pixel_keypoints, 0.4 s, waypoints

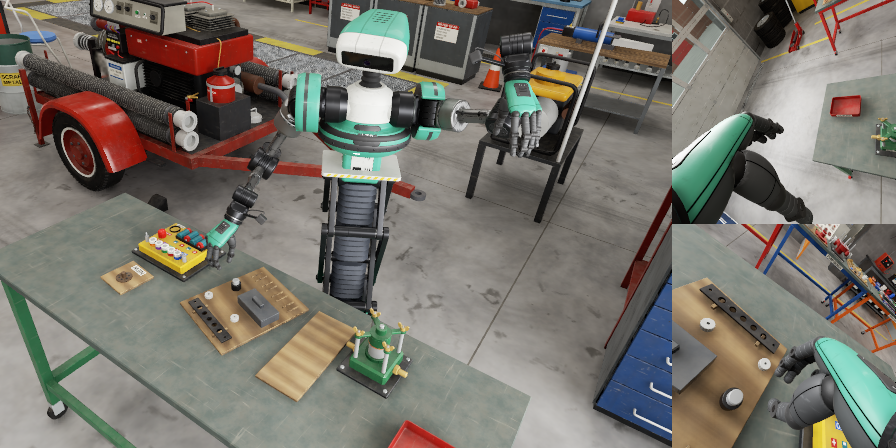R -357 120 1577, -8 83 55, -68 36 -64, 28, tips 15 25 125, 24 69 126, 6 68 126, -10 41 66, -21 39 59. L 404 -199 1187, -7 83 55, -12 -56 82, 96, tips 15 12 123, 21 -106 124, 4 -106 125, -13 -107 122, -28 -104 102. Base. Camera 1103, 7 -83 -55

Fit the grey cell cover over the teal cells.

R418551452424594452414601457t500500500i500500500m500500500r500500500l501500500 L681301500
